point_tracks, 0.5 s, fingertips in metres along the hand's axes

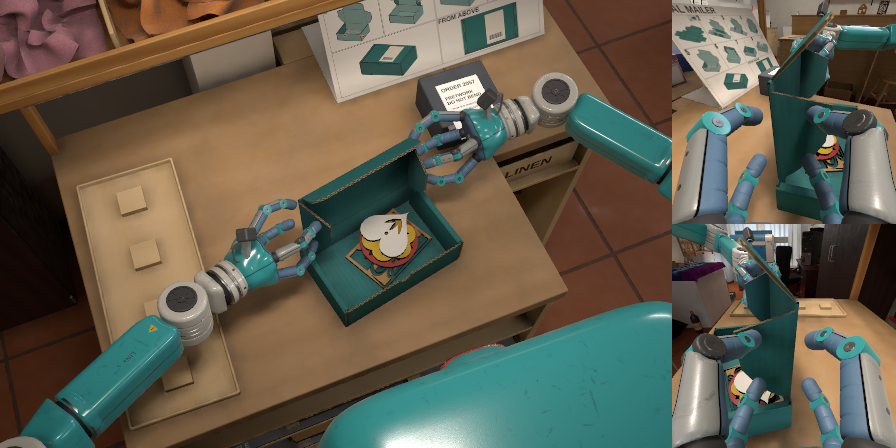R 136 -103 1196, -92 40 2, -11 -31 94, 56, tips 0 -36 123, 34 0 123, 0 34 123, -34 0 123. L -53 4 1148, 70 -55 46, 57 5 -82, 56, tips 0 36 123, 34 0 123, 0 -34 123, -34 0 123. Base. Camera 1168, -2 -45 -89
0: (495.4, 124.4, 1.194)
1: (429.2, 161.7, 1.160)
2: (418.2, 150.4, 1.232)
3 thumb: (0.000, -0.036, 0.123)
4 index: (0.034, 0.000, 0.123)
5 middle: (0.000, 0.034, 0.123)
6 ring: (-0.034, 0.000, 0.123)
10: (237.4, 272.8, 1.093)
11: (313.2, 227.1, 1.117)
12: (285.6, 224.5, 1.179)
13 thumb: (0.000, 0.036, 0.123)
14 index: (0.034, 0.000, 0.123)
15 middle: (0.000, -0.034, 0.123)
16 ring: (-0.034, 0.000, 0.123)
base: (0.000, 0.000, 0.000)

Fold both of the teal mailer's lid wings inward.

0: (480.6, 122.6, 1.195)
1: (419.3, 165.6, 1.154)
2: (404.7, 153.6, 1.233)
3 thumb: (0.000, -0.041, 0.123)
4 index: (0.036, 0.000, 0.123)
5 middle: (0.000, 0.037, 0.123)
6 ring: (-0.037, 0.000, 0.123)
10: (237.2, 259.0, 1.102)
11: (317.8, 221.1, 1.118)
12: (290.7, 215.9, 1.187)
13 thumb: (0.000, 0.038, 0.124)
14 index: (0.037, 0.000, 0.123)
15 middle: (0.000, -0.036, 0.123)
16 ring: (-0.036, 0.000, 0.123)
